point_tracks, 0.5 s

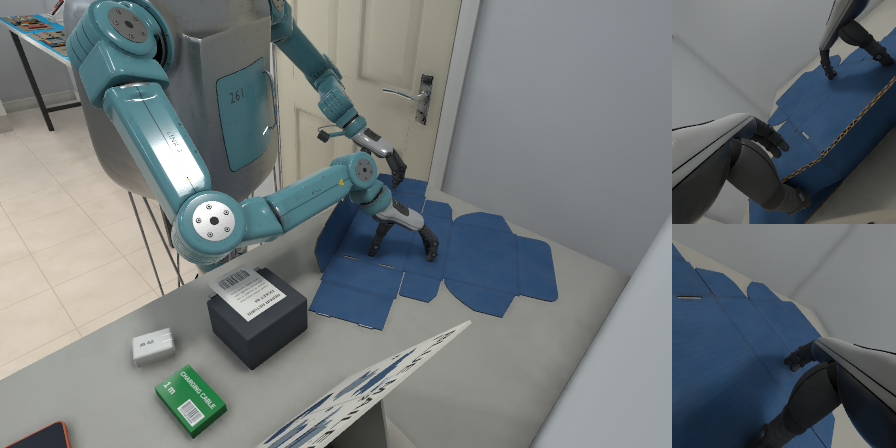R 137 59 858, 1 82 58, 100 2 -5, 96, tips 14 -13 122, 21 106 124, 5 106 125. L 116 -109 1040, 16 86 49, -88 -10 46, 59, tips 15 -9 125, 21 -83 125, 4 -83 125. Base. Camera 555, 3 -82 -58
0: (405.3, 203.0, 0.788)
1: (372.4, 250.5, 0.860)
2: (428.0, 252.1, 0.855)
3: (0.014, -0.013, 0.122)
4: (0.021, 0.106, 0.124)
5: (0.005, 0.106, 0.125)
10: (375.3, 135.1, 0.981)
11: (366.2, 179.6, 1.058)
12: (395.2, 181.2, 1.022)
13: (0.015, -0.009, 0.125)
14: (0.021, -0.083, 0.125)
15: (0.004, -0.083, 0.125)
base: (0.000, 0.000, 0.000)

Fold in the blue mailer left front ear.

0: (403.1, 209.2, 0.794)
1: (371.3, 255.4, 0.866)
2: (422.8, 257.6, 0.861)
3: (0.017, -0.008, 0.124)
5: (0.005, 0.096, 0.127)
10: (386.3, 147.3, 0.918)
11: (376.1, 193.8, 0.994)
12: (407.3, 194.7, 0.964)
13: (0.015, -0.011, 0.125)
15: (0.004, -0.084, 0.125)
